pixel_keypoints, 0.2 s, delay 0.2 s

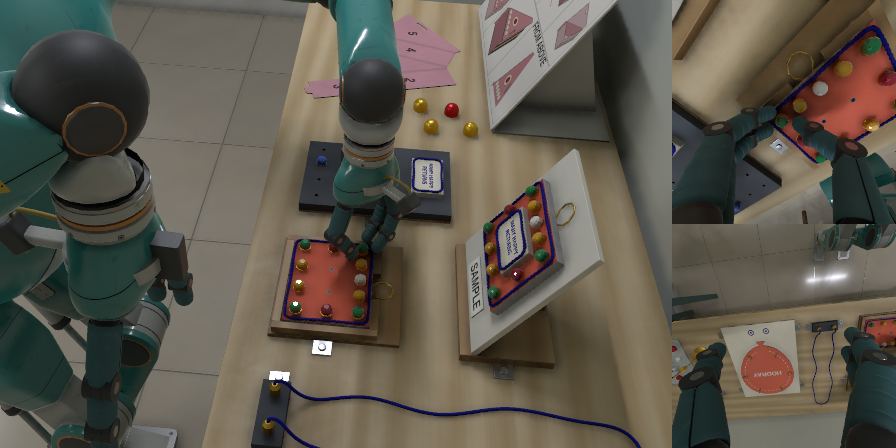R -148 102 590, -3 73 68, 15 -67 73, 126, tips 0 -75 146, 12 74 147, -12 74 147. L 34 25 1018, -3 73 68, -78 41 -48, 19, tips 0 18 145, 12 -17 147, -12 -19 147. Base. Camera 744, 3 -73 -68

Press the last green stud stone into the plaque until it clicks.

R280530500 L543399499522519495542504495t500500500i500500500m500502500
